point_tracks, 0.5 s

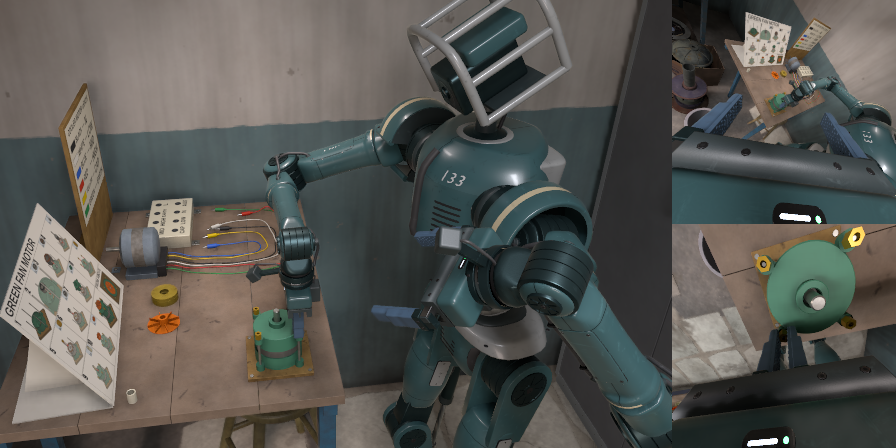R -78 216 1334, -1 86 51, -15 -51 85, 11. L 87 64 811, -65 4 76, 49 -74 46, 110. Base. Camera 973, 0 -86 -51
0: (295.8, 280.5, 1.273)
1: (297.8, 332.9, 1.321)
2: (296.3, 323.1, 1.348)
10: (482.6, 275.6, 0.720)
11: (426.4, 235.3, 0.841)
12: (380.3, 315.6, 0.782)
base: (0.000, 0.000, 0.000)

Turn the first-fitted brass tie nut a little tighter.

0: (296.1, 281.0, 1.272)
1: (296.6, 332.7, 1.322)
2: (298.2, 324.1, 1.345)
10: (483.1, 275.8, 0.719)
11: (426.8, 235.3, 0.841)
12: (380.7, 315.8, 0.781)
